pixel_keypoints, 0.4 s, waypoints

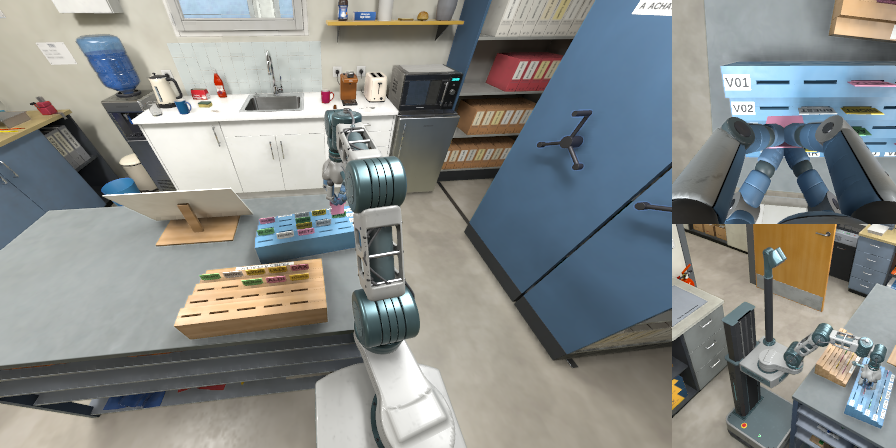R 7 -87 801, 0 71 70, -85 -37 38, 2, tips 0 -10 157, 11 0 157, 0 11 157, -11 0 157. Base. Camera 704, 0 -71 -70

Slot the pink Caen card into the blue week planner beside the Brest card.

R505431551507473549503471543t500510495i486500492m500484491r515500492 B500500500
